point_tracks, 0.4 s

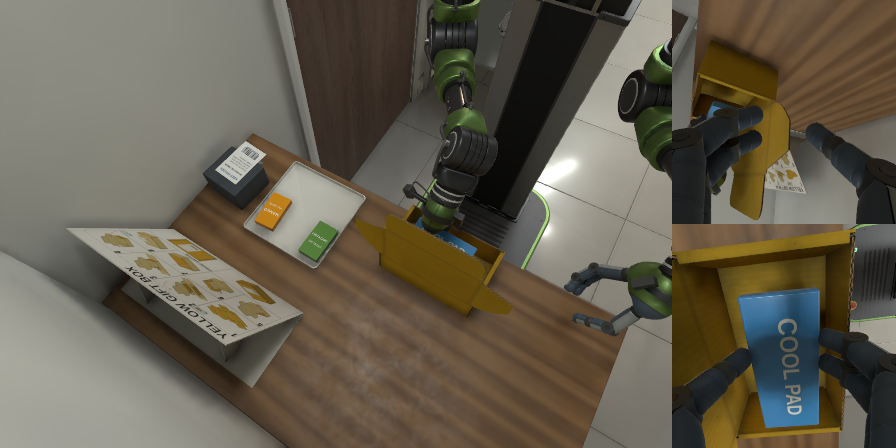R 210 27 943, 8 46 89, 58 -75 33, 53, tips 0 -35 145, 12 35 147, -12 35 147. L 428 138 768, -58 31 75, -11 89 -45, 35, tips 0 27 145, 12 -25 146, -12 -26 147. Base. Camera 979, -9 -46 -88
0: (439.8, 208.4, 0.837)
1: (423.9, 248.5, 0.931)
2: (441.2, 222.7, 0.955)
3: (0.000, -0.035, 0.145)
4: (0.012, 0.035, 0.147)
5: (-0.012, 0.035, 0.147)
10: (656.2, 288.0, 0.678)
11: (581.0, 317.0, 0.756)
12: (576.5, 286.6, 0.781)
13: (0.000, 0.027, 0.145)
14: (0.012, -0.025, 0.146)
15: (-0.012, -0.026, 0.147)
base: (0.000, 0.000, 0.000)

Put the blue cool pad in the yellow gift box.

0: (439.1, 227.1, 0.885)
1: (426.0, 261.2, 0.981)
2: (439.0, 241.2, 1.001)
3: (0.000, -0.027, 0.144)
4: (0.012, 0.028, 0.146)
5: (-0.012, 0.027, 0.146)
10: (656.1, 287.9, 0.678)
11: (580.9, 316.9, 0.756)
12: (576.5, 286.6, 0.781)
